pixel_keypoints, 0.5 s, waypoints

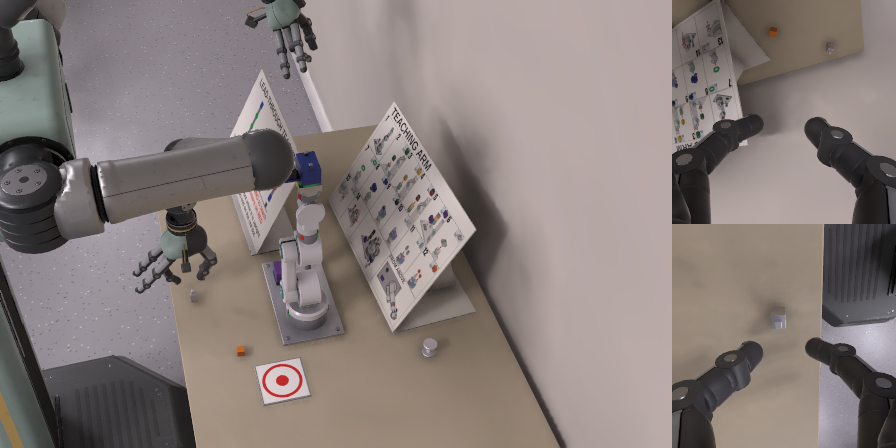R -307 108 1801, -3 71 70, -97 15 -20, 31, tips 0 -25 145, 23 101 130, 0 24 147, -23 102 129. L -61 -394 1957, 49 70 52, 23 -68 69, 30, tips 0 25 145, 23 -101 131, 0 -23 146, -23 -102 129. Base. Camera 1432, 3 -71 -71

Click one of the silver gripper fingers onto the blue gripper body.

R352538514367593513346599513t500500500i500502499m500500500r500500500 L445174500475230501469250499t500500500i500498498m500500500r500500500 B500500500
